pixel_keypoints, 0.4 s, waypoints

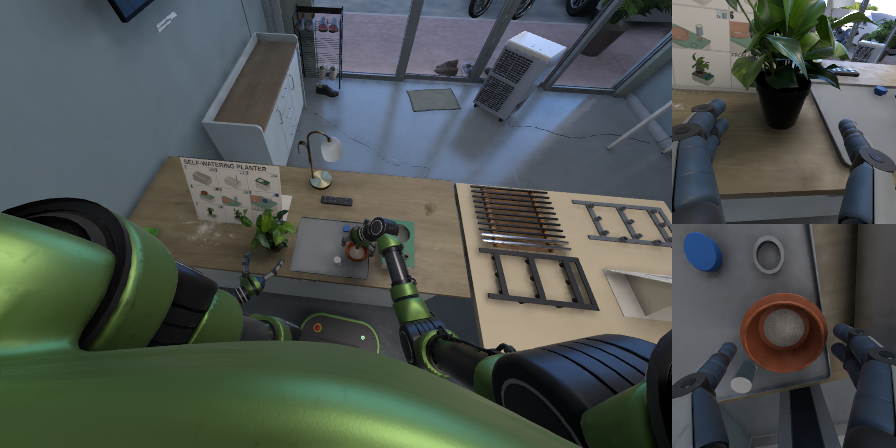R 93 104 956, 0 47 88, 96 26 -14, 107, tips 0 -63 146, 12 61 147, -12 61 147. L -292 145 914, 19 -71 67, 98 17 -9, 125, tips 0 71 146, 12 -70 147, -12 -70 146. Base. Head 11 62. Camera 955, 0 -47 -88

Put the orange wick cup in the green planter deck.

R523518508507531506533541508t500509501i500493501m500493501 L415591500444556500412546499t500500501i500499500m500500500 B500500500
